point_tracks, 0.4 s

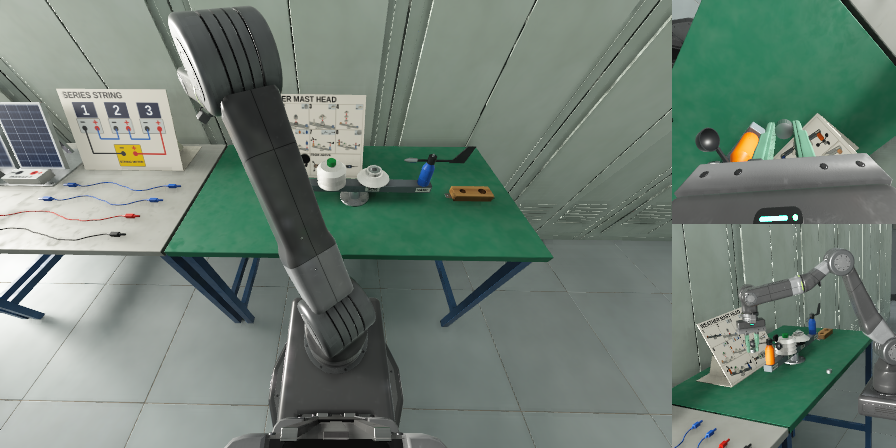R -284 -230 737, 0 64 76, -68 -56 47, 24. Base. Head 0 50. Camera 588, 0 -64 -77
0: (236.5, 116.1, 0.645)
1: (252.1, 155.8, 0.726)
2: (245.4, 150.2, 0.747)
base: (0.000, 0.000, 0.000)
head: (0.000, 0.871)

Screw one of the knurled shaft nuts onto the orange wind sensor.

0: (258.0, 97.2, 0.608)
1: (270.6, 139.2, 0.697)
2: (265.3, 137.8, 0.702)
